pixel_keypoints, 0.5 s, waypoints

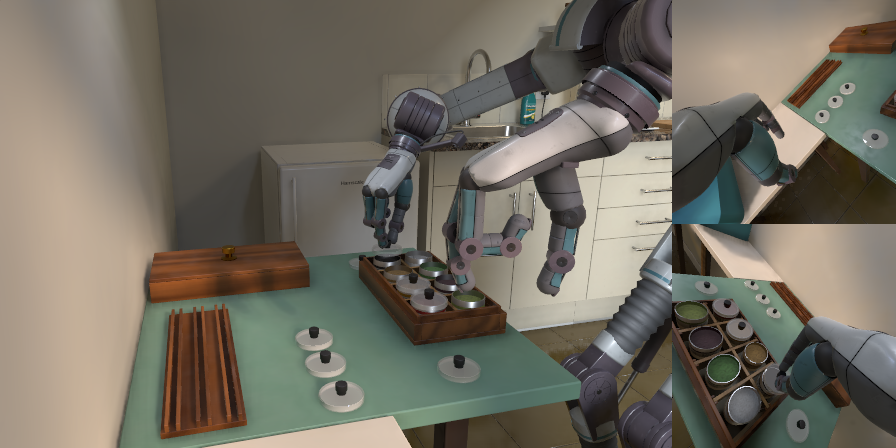R 99 25 1065, 0 96 27, -72 19 -67, 1, tips 21 42 153, 24 72 155, 9 55 79. L 164 48 526, 0 96 28, 99 2 -10, 36, tips 21 -19 153, 21 -97 155, 9 -55 92. Base. Camera 1196, -1 -96 -28

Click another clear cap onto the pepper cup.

R551429500553519498548521502t502513496i502487496m500500500 L679387501695573502640571501t500500500i499500500m500500500 B501500500
